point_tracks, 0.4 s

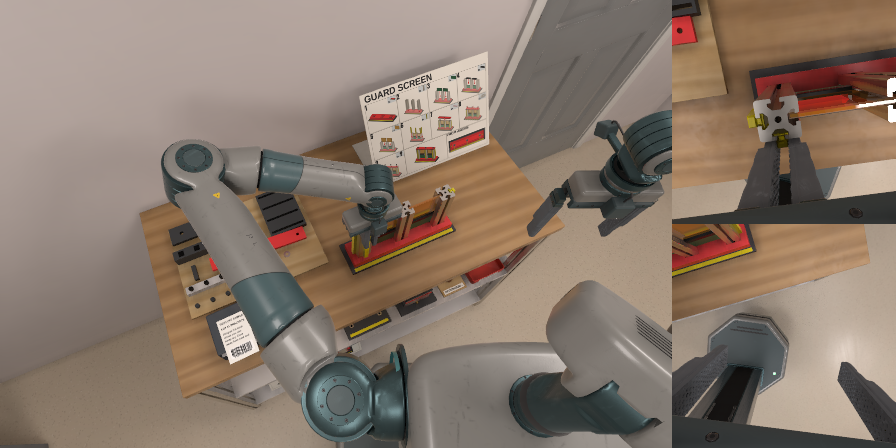R 455 9 778, 3 47 88, 100 0 -3, 128. L 85 44 1020, 3 46 89, 92 -37 16, 11. Base. Camera 1084, -3 -46 -89
0: (602.7, 195.3, 0.672)
1: (529.4, 227.9, 0.780)
2: (606.4, 227.6, 0.776)
10: (370.7, 218.1, 0.913)
11: (373.6, 238.1, 1.022)
12: (362.8, 242.6, 1.017)
base: (0.000, 0.000, 0.000)

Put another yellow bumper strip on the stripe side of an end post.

0: (602.5, 195.2, 0.672)
1: (529.3, 227.8, 0.780)
2: (606.3, 227.6, 0.776)
10: (370.7, 218.0, 0.913)
11: (376.3, 236.9, 1.023)
12: (360.2, 243.5, 1.016)
